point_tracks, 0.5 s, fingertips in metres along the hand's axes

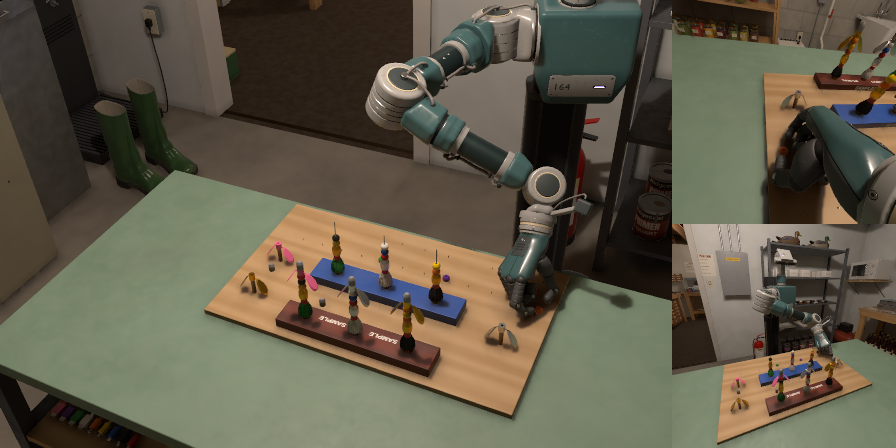R 368 155 1432, 33 91 26, -79 42 -45, 16, tips 17 25 106, 17 69 108, 6 43 74, -10 40 66, -21 39 59. Base. Camera 1054, -6 -78 -62
0: (520.5, 249.2, 1.402)
1: (545.4, 304.4, 1.440)
2: (531.9, 313.6, 1.424)
3 thumb: (0.017, 0.025, 0.106)
4 index: (0.017, 0.069, 0.108)
5 middle: (0.006, 0.043, 0.074)
6 ring: (-0.010, 0.040, 0.066)
7 little: (-0.021, 0.039, 0.059)
base: (0.000, 0.000, 0.000)

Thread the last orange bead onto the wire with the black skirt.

0: (519.6, 254.3, 1.410)
1: (543.1, 310.0, 1.447)
2: (532.4, 317.3, 1.434)
3 thumb: (0.018, 0.030, 0.106)
4 index: (0.018, 0.064, 0.108)
